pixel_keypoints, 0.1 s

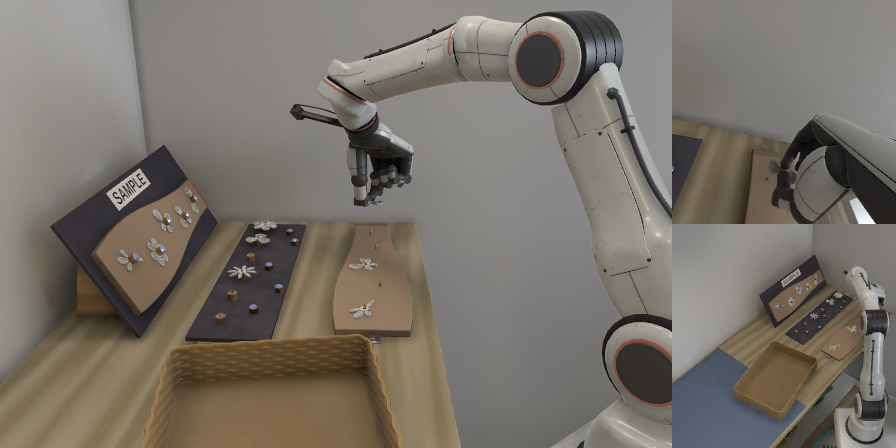R 71 -40 1243, 1 93 37, 50 -33 80, 0, tips 24 54 154, 26 79 157, 9 62 104, -14 57 92, -30 56 83. Base. Camera 482, -1 -94 -35

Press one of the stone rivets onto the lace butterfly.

R536384506533470506537465505t500500500i500500500m500499499r500500499l500500500
